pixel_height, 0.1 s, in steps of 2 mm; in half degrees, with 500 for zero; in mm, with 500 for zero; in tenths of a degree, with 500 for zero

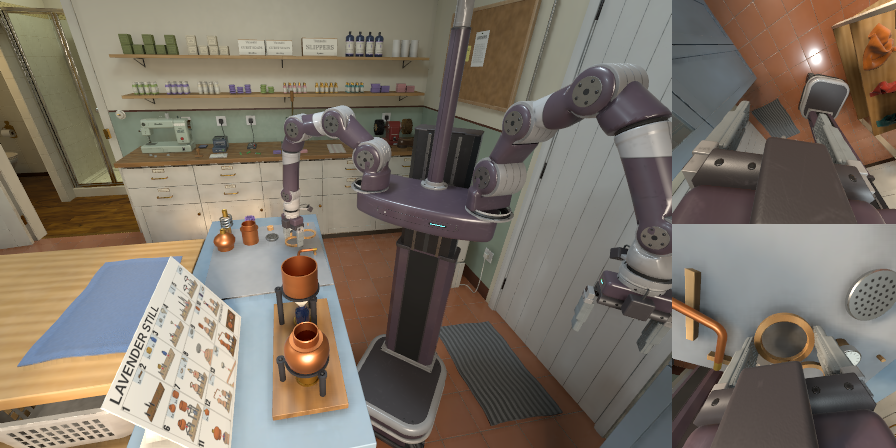R -182 708 1147, 0 100 0, -72 0 69, 81. L 541 468 419, 0 100 0, -86 0 50, 94. Base. Camera 1585, 0 48 88, 100 -1 0

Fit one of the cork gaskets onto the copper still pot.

R292230462500500500490 L608332558500500500500 B500500500
